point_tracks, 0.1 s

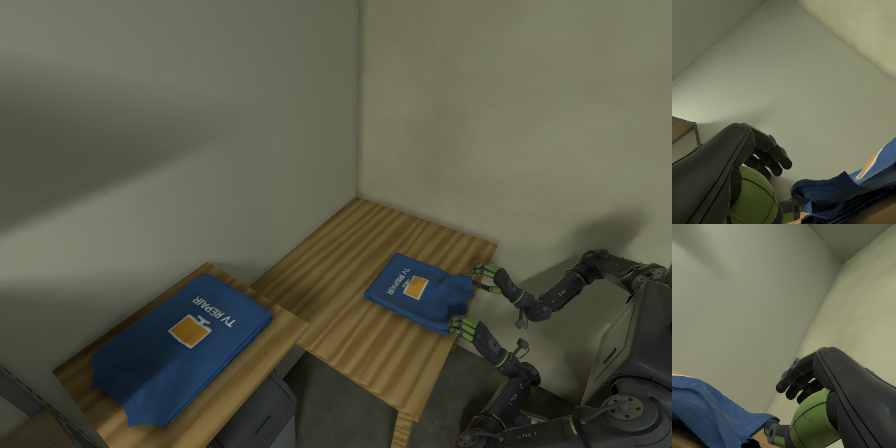R 509 196 1183, -73 -9 68, -27 -87 -41, 33, tips 15 23 124, 21 70 125, 4 71 125, -12 71 122, -28 73 109. L 377 323 1023, -73 -9 68, 28 87 41, 32, tips 15 -23 124, 21 -70 126, 4 -70 125, -12 -71 122, -27 -73 109. Base. Camera 1745, -2 -80 -60
0: (509.7, 283.6, 1.101)
1: (474.5, 282.1, 1.193)
2: (473.2, 270.6, 1.172)
3: (0.015, 0.023, 0.124)
4: (0.021, 0.070, 0.125)
5: (0.004, 0.071, 0.125)
6: (-0.012, 0.071, 0.122)
7: (-0.028, 0.073, 0.109)
10: (494.2, 337.2, 0.942)
11: (454.9, 330.7, 1.034)
12: (452.8, 318.7, 1.012)
13: (0.015, -0.023, 0.124)
14: (0.021, -0.070, 0.126)
15: (0.004, -0.070, 0.125)
16: (-0.012, -0.071, 0.122)
17: (-0.027, -0.073, 0.109)
base: (0.000, 0.000, 0.000)

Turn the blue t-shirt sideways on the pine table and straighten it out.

0: (516.2, 284.0, 1.085)
1: (480.5, 283.5, 1.179)
2: (478.7, 271.6, 1.159)
4: (0.021, 0.071, 0.126)
7: (-0.027, 0.072, 0.109)
10: (501.8, 337.7, 0.927)
11: (461.9, 332.8, 1.021)
12: (459.2, 320.4, 1.001)
16: (-0.012, -0.071, 0.121)
17: (-0.028, -0.073, 0.109)
